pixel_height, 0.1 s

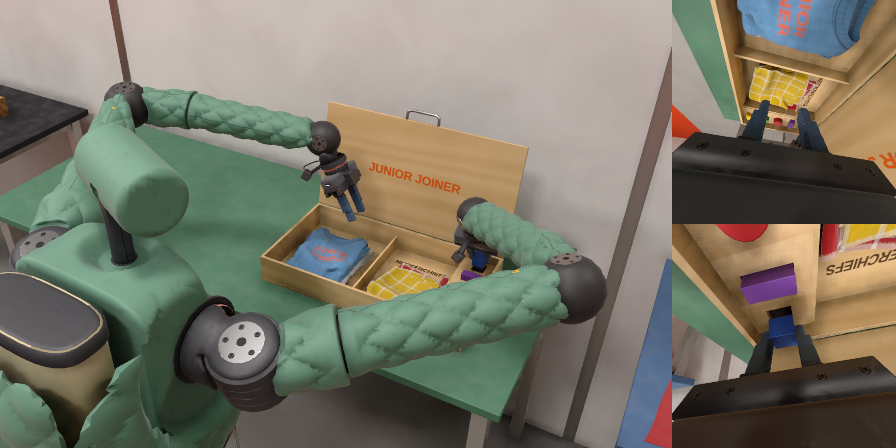R 375 1081 1439, 22 89 40, -88 0 48, 31. L 48 961 1470, 39 89 -22, 49 0 87, 40. Base. Camera 1172, 0 56 83, 100 0 0

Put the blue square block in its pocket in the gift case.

R479258084500500500494 L355211211 B500500500
